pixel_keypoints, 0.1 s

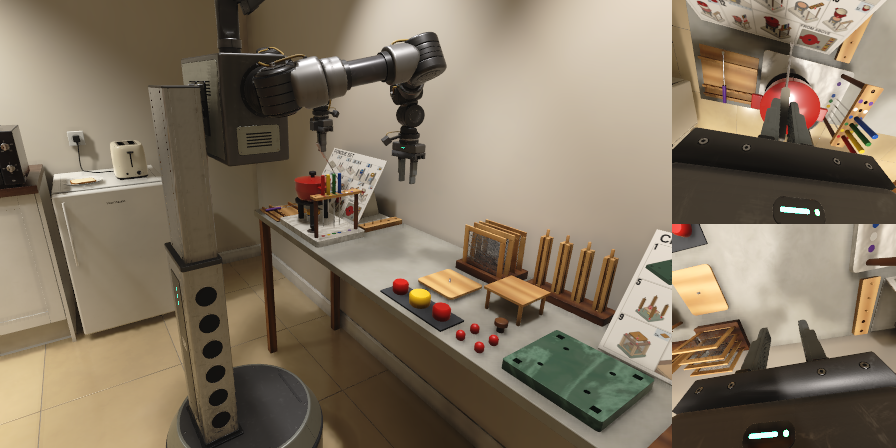R 239 -152 1373, 1 94 33, -57 -27 78, 40. L -57 -313 1689, 2 94 35, 53 29 -80, 12. Base. Camera 587, 0 -94 -33

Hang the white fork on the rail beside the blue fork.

R571378500 L496334472493381468490379462 B500500500
